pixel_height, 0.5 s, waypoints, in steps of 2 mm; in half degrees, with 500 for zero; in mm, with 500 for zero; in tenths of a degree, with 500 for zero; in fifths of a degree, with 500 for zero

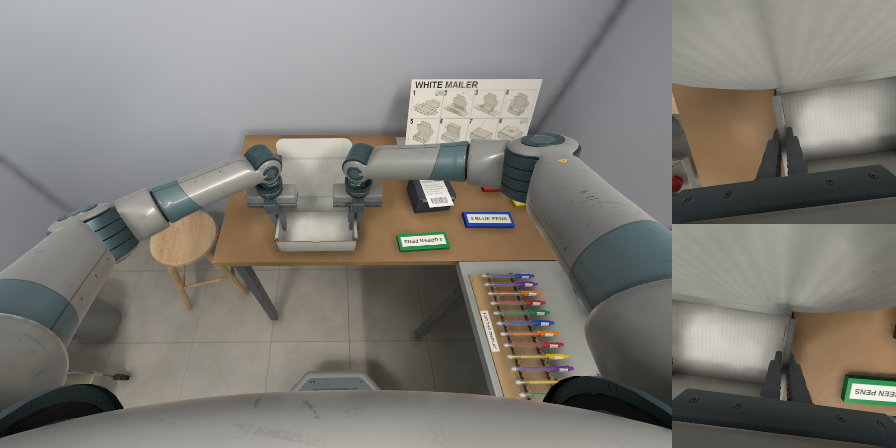R 56 724 484, 0 100 0, 100 0 1, 9. L -169 725 483, 0 100 1, 100 0 1, 9. Base. Head -1 56. Camera 1537, 0 83 56, 100 0 0

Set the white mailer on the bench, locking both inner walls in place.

R353228395500500500497 L281229394500500499497 B500500500
